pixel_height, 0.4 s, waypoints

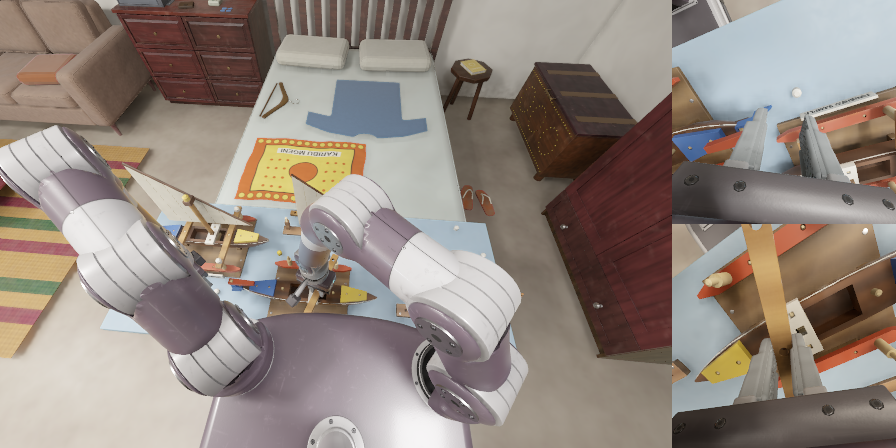R -50 772 266, 1 100 0, -91 1 41, 19. L -388 752 281, 0 100 0, -82 0 58, 36. Base. Head 5 57. Camera 913, 0 84 54, 100 0 0

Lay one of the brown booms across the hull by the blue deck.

R288283128500472501481 L200281162500500500500 B500500500
